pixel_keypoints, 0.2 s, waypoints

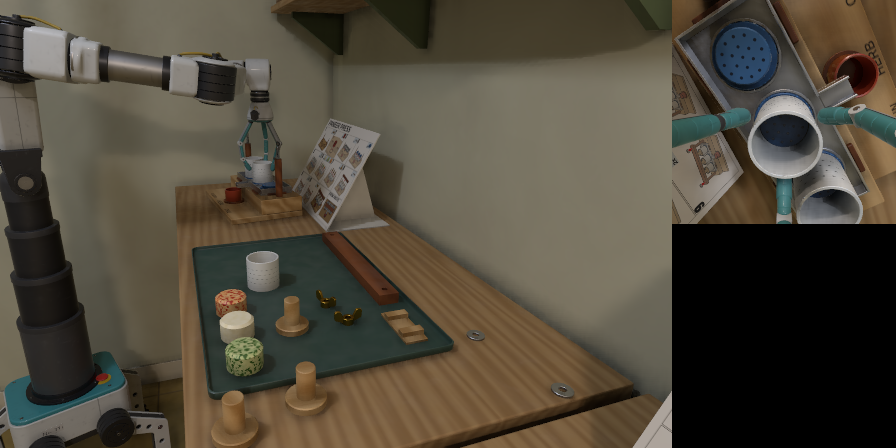R -239 -188 1484, -1 95 33, -83 -19 52, 72, tips 0 -42 199, 36 21 199, -37 22 199. Base. Camera 426, 1 -95 -32

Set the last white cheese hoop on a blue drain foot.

R425351497438409495415404499t500500500i500500500m499500500 B500500500
